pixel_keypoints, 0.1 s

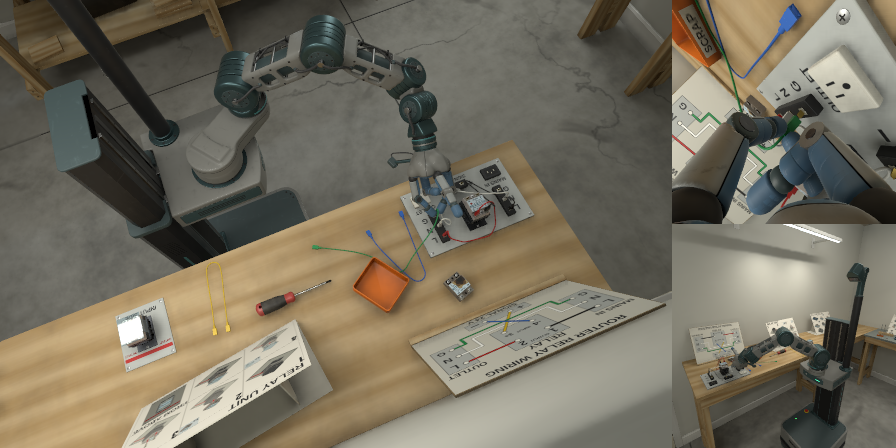R 257 -38 1161, 22 93 28, 95 -27 15, 0, tips 0 -9 159, -24 0 98, 0 10 156, -126 0 136. Base. Camera 1996, -7 -38 -92

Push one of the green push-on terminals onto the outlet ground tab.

R589410501595478501600477500t500509495i500500501m500490495 B500500500
